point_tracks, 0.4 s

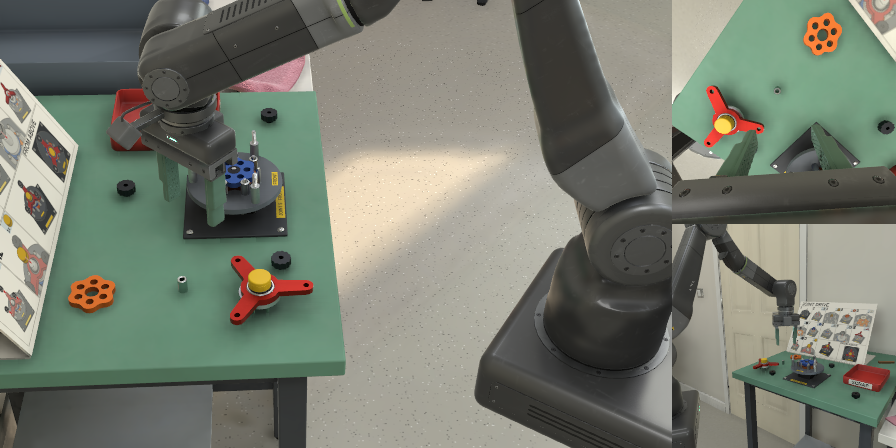R -173 -27 1190, -3 76 64, -79 -42 46, 63. Base. Camera 1705, 3 -77 -64
0: (185.6, 118.7, 1.112)
1: (217.4, 215.2, 1.171)
2: (168.1, 187.5, 1.209)
base: (0.000, 0.000, 0.000)

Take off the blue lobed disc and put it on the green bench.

0: (218.5, 70.3, 1.173)
1: (255.2, 154.6, 1.248)
2: (190.9, 149.3, 1.253)
